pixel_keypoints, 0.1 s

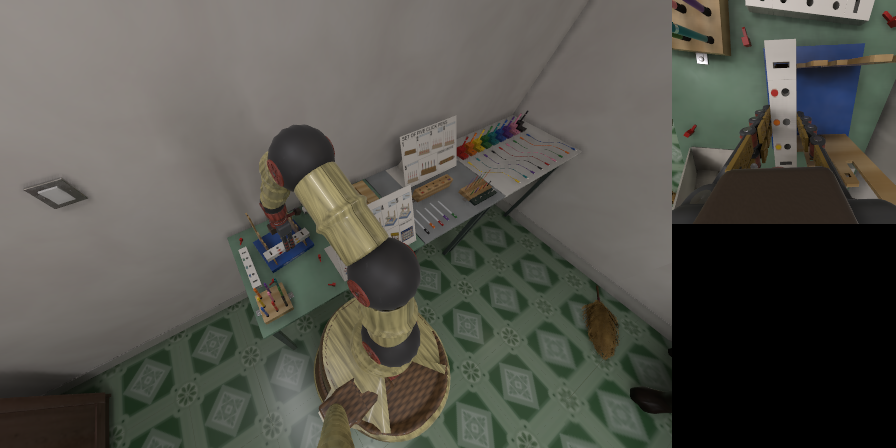R -217 83 986, -1 57 82, -62 -65 44, 37. Camera 969, 0 -57 -82

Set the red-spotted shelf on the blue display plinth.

R445505505454532508448522502
